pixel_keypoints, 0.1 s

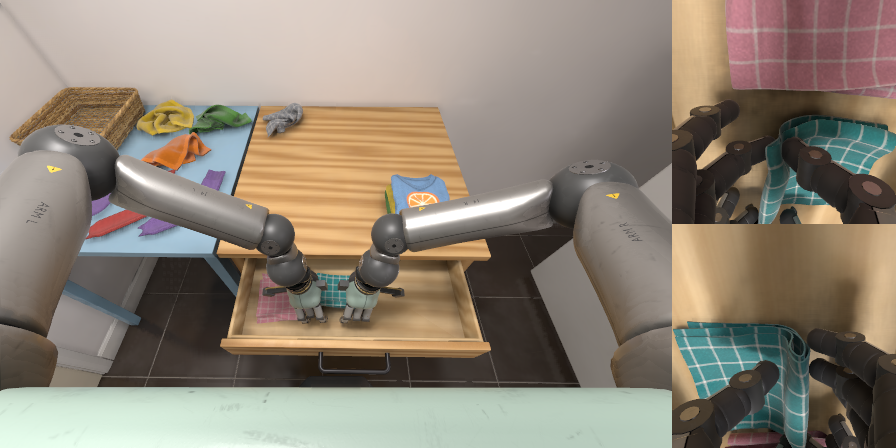R 43 205 724, -17 52 83, -2 84 -54, 21, tips 0 -13 145, 23 25 147, 0 26 147, -23 45 154. L -54 205 723, 17 53 83, -1 -84 54, 1, tips 0 7 143, 23 -41 153, 0 -12 146, -23 -41 153. Base. Head 0 54. Camera 1443, 0 -58 -82

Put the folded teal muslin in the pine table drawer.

R527592500515601503515628497t500499500i500500500m500504500r500500500 L466591500479606503479622497t500506502i500500500m500498500 B500500500 E500500
